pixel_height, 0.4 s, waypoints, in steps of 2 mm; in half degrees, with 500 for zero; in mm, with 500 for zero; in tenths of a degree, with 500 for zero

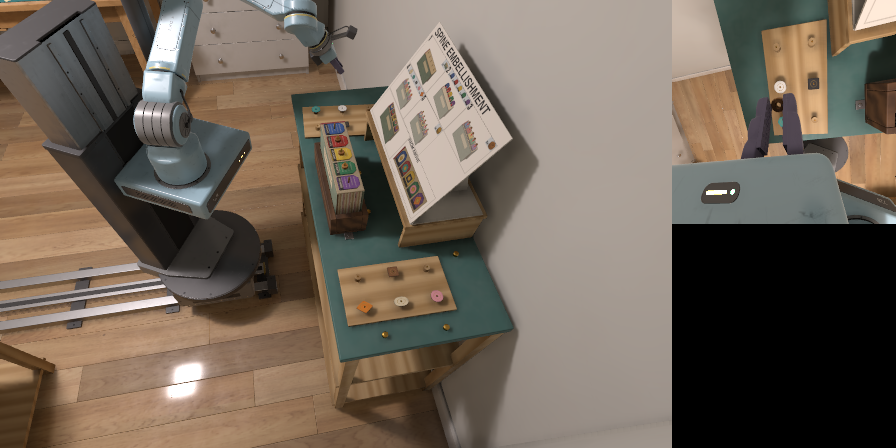R 36 675 1006, 57 82 11, 19 0 -98, 14. Base. Camera 1670, 3 83 55, 100 -4 0

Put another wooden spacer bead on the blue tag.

R332097508500500500496 B500500500
